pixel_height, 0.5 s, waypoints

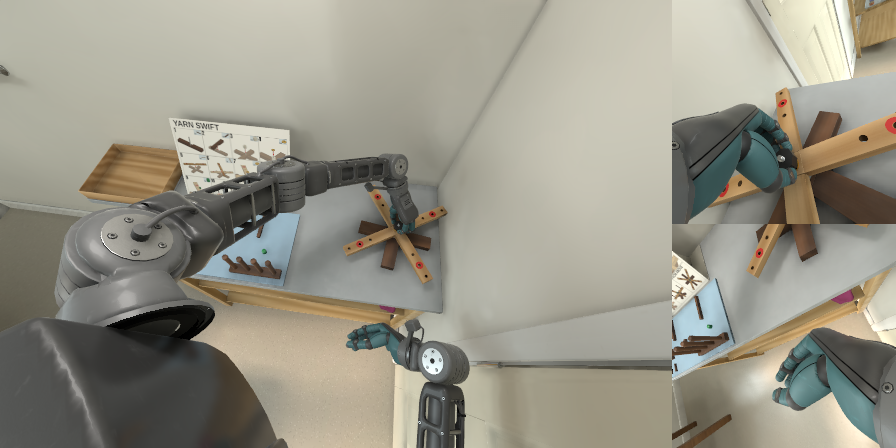R 41 707 50, -94 33 -12, 22 80 55, 10, tips 15 34 125, 21 59 125, 4 59 125, -12 60 122. L 210 789 416, 0 100 1, -58 -1 81, 23, tips 16 -29 123, 24 -67 125, 5 -69 125, -10 -43 56. Base. Head 61 62. Camera 878, 0 88 47, 100 0 0

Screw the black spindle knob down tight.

R352340172499500499500t500500499i500500500m500500500r500501500 L398224093500500501502t500502500i500498500m500498500r500500500 B500500500 E496500
